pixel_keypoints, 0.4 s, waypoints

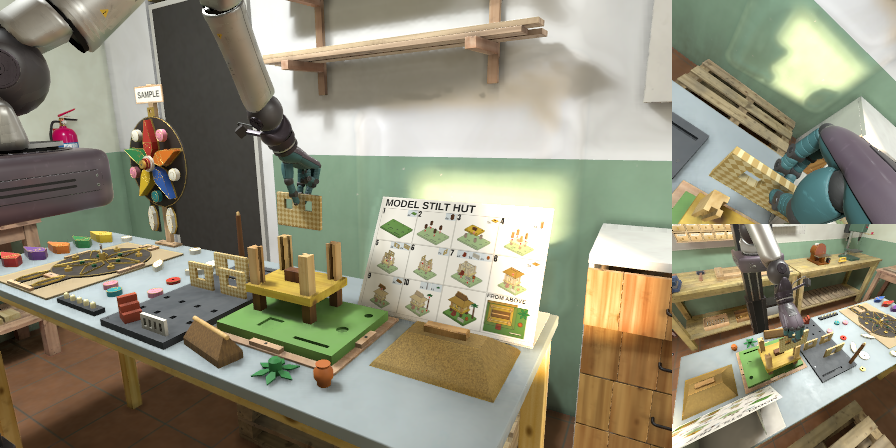R -89 -61 1129, 5 97 24, 56 -22 80, 4, tips 15 36 124, 24 55 126, 6 55 125, -10 43 56, -22 42 51. Base. Camera 455, -4 -97 -23

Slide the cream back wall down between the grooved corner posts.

R466393466468470468472469464t501512496i498493497m499495498r500500500l500500500 B500500500
